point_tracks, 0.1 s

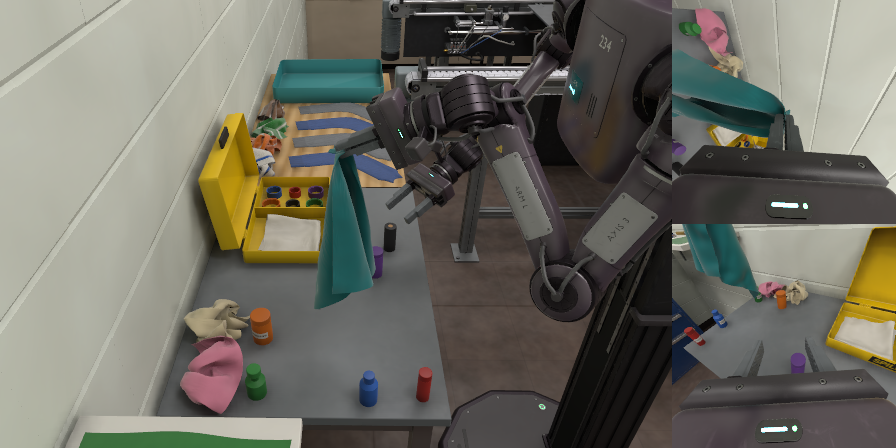R 150 -31 1254, -76 64 -14, -54 -49 68, 60. L 15 -123 874, -84 24 49, -46 -79 -41, 3. Base. Camera 905, -2 -81 -59
0: (436.9, 177.4, 1.271)
1: (410.2, 217.9, 1.227)
2: (388.9, 201.8, 1.281)
10: (410.9, 122.9, 0.815)
11: (340.8, 141.2, 0.870)
12: (347.1, 153.0, 0.879)
base: (0.000, 0.000, 0.000)

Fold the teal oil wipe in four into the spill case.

0: (436.0, 177.0, 1.275)
1: (409.5, 217.4, 1.231)
2: (388.3, 201.4, 1.285)
10: (409.3, 121.7, 0.820)
11: (339.6, 140.2, 0.874)
12: (346.0, 152.0, 0.883)
base: (0.001, -0.001, 0.000)
